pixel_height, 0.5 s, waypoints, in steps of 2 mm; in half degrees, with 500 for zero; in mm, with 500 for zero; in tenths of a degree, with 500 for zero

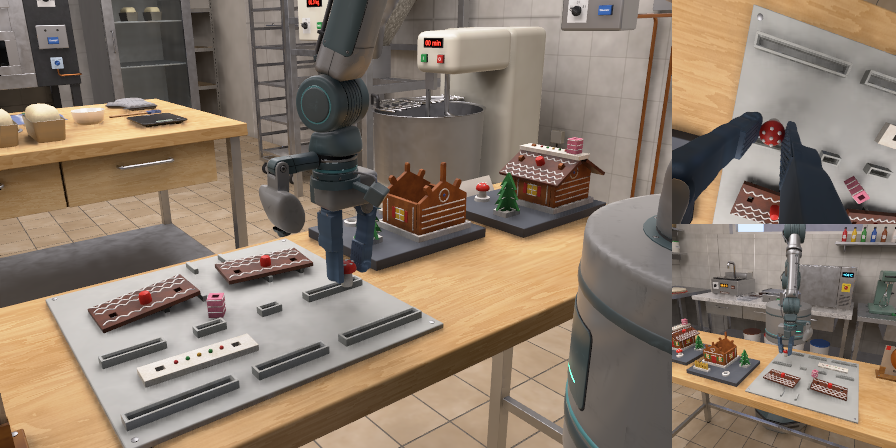R -7 355 817, 0 100 0, -82 0 -57, 28. Base. Camera 1236, -1 33 95, 100 3 0

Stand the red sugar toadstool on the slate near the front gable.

R342193472500500500497 B500500500
